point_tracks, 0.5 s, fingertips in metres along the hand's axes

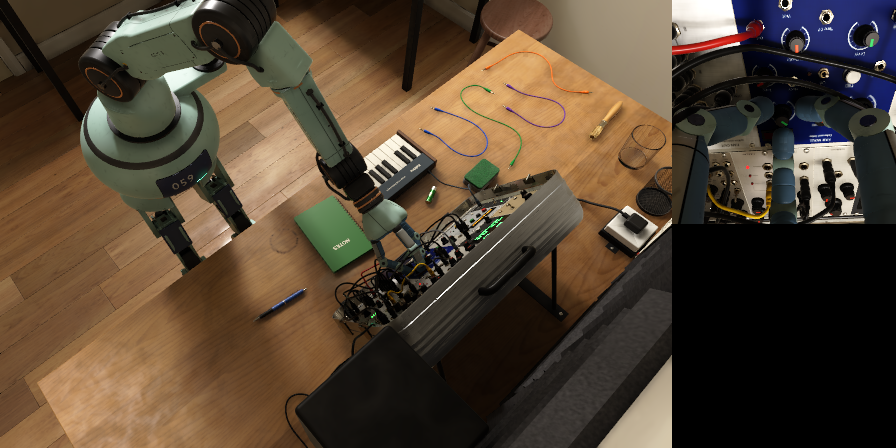R 162 84 1041, 59 80 10, 79 -55 -27, 20, tips 0 -17 146, 15 9 146, -16 9 147. Base. Camera 1099, -3 -50 -87
0: (380.2, 216.8, 1.029)
1: (406.1, 269.1, 1.047)
2: (422.4, 258.9, 1.036)
3 thumb: (0.000, -0.017, 0.146)
4 index: (0.015, 0.009, 0.146)
5 middle: (-0.016, 0.009, 0.147)
base: (0.000, 0.000, 0.000)

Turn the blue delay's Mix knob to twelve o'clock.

0: (379.6, 216.5, 1.030)
1: (405.2, 269.1, 1.047)
2: (422.2, 258.3, 1.037)
3 thumb: (0.000, -0.020, 0.147)
5 middle: (-0.015, 0.009, 0.146)
